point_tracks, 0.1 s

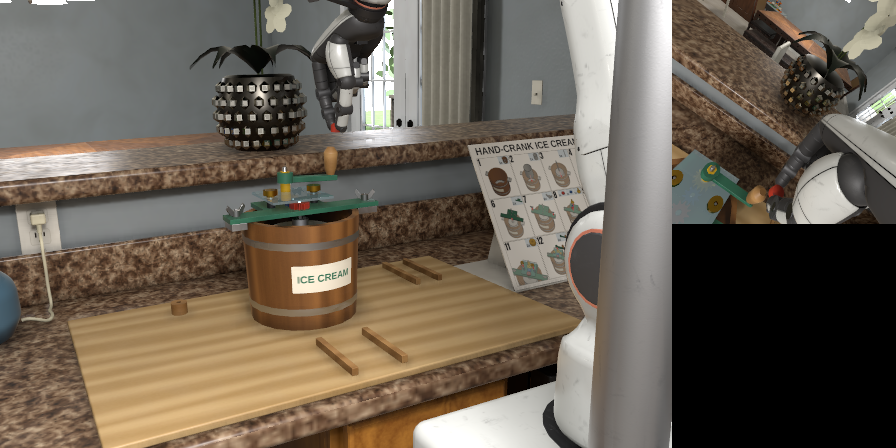R 1 -185 1169, 3 97 24, -43 -21 88, 5, tips 22 48 176, 22 84 178, 10 64 89, -14 61 80, -31 59 72. Base. Camera 430, -3 -97 -24
0: (333.6, 48.7, 1.140)
1: (338.5, 119.3, 1.158)
2: (332.5, 118.3, 1.180)
3: (0.022, 0.048, 0.176)
4: (0.022, 0.084, 0.178)
5: (0.010, 0.064, 0.089)
6: (-0.014, 0.061, 0.080)
7: (-0.031, 0.059, 0.072)
base: (0.000, 0.000, 0.000)

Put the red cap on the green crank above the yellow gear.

0: (307.0, 49.9, 1.124)
1: (311.9, 121.3, 1.145)
2: (307.4, 120.5, 1.162)
3: (0.023, 0.059, 0.172)
4: (0.024, 0.073, 0.175)
6: (-0.015, 0.060, 0.080)
7: (-0.030, 0.059, 0.073)
